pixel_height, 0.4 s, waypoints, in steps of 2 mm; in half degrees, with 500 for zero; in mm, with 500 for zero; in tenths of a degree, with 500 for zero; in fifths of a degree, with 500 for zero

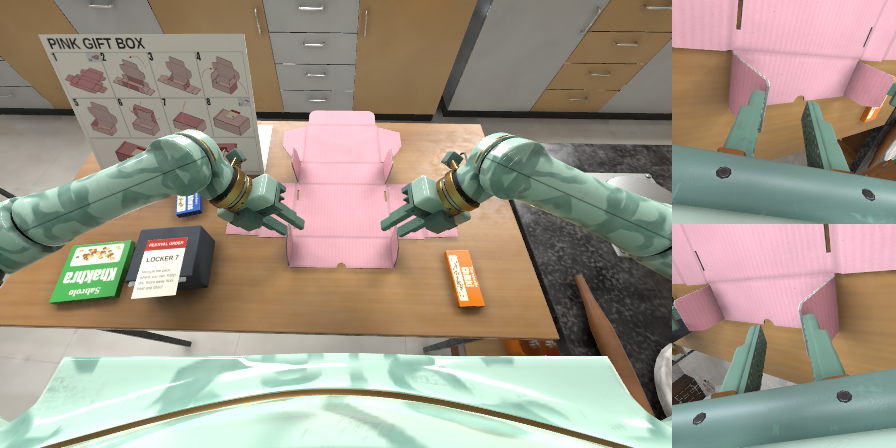R 115 445 249, -55 84 1, 84 55 -1, 34. L -90 445 252, 55 84 0, 84 -55 -2, 34. Base. Head 0 60. Camera 1338, 0 87 50, 100 0 0

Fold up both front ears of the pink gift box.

R367237424499500501502 L314236424499500499502 B500500500 E499500
